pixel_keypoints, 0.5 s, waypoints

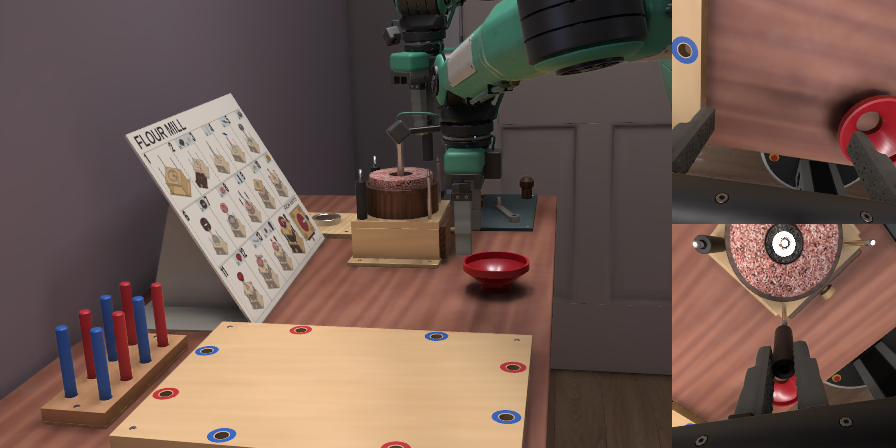R 148 -159 1398, 6 96 26, 76 -22 61, 16. L 180 12 1168, 6 96 26, 25 -27 93, 110. Base. Camera 1253, -6 -96 -26

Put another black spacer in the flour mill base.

R587287510585398513594394506 L629381500 B500500500
